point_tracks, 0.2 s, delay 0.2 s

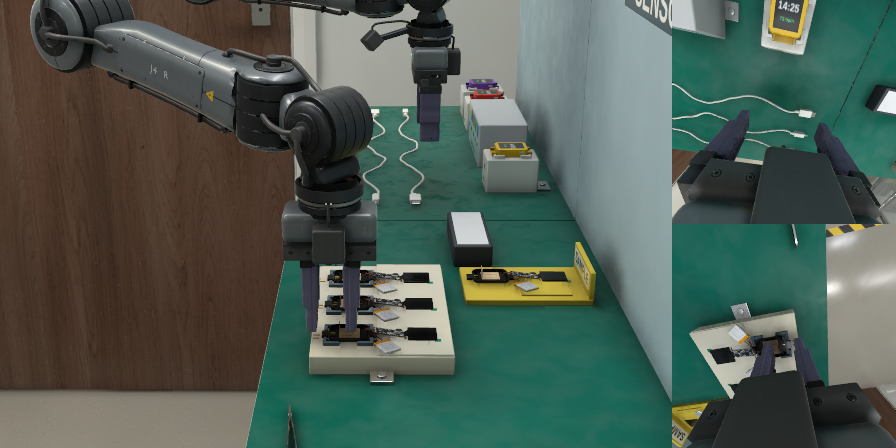R -5 98 1098, 1 94 35, -100 0 4, 30. L 140 -152 1582, 1 94 35, -3 35 -94, 94. Base. Camera 521, -1 -94 -35
0: (329.0, 208.6, 1.056)
1: (354.3, 315.5, 1.097)
2: (307.1, 315.3, 1.099)
10: (428.3, 44.6, 1.540)
11: (428.8, 133.1, 1.529)
12: (425.0, 113.7, 1.635)
base: (0.000, 0.000, 0.000)

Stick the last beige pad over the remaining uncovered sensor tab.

0: (321.6, 145.6, 1.067)
1: (365.6, 253.9, 1.107)
2: (281.8, 253.7, 1.111)
10: (428.4, 44.4, 1.540)
11: (428.9, 133.0, 1.529)
12: (425.1, 113.5, 1.635)
